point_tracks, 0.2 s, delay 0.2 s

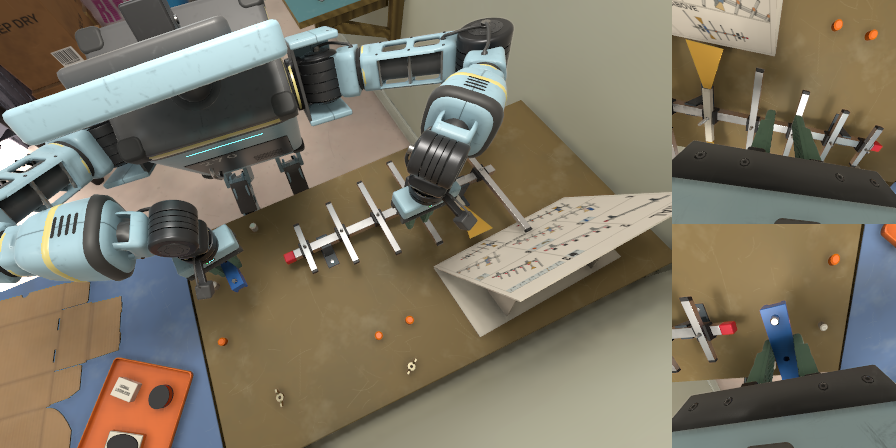R -233 93 655, 9 41 91, -85 51 -15, 27. L 170 -9 635, 9 41 91, -91 40 -9, 25. Base. Camera 779, -9 -41 -91
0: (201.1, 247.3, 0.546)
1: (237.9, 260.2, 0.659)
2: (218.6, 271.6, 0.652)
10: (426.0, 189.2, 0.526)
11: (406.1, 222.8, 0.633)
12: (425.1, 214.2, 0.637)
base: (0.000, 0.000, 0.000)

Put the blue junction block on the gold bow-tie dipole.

0: (201.1, 247.5, 0.546)
1: (232.4, 263.6, 0.657)
2: (224.1, 268.5, 0.654)
10: (426.3, 189.0, 0.526)
11: (406.3, 222.7, 0.632)
12: (425.3, 214.1, 0.637)
base: (0.001, 0.005, 0.016)
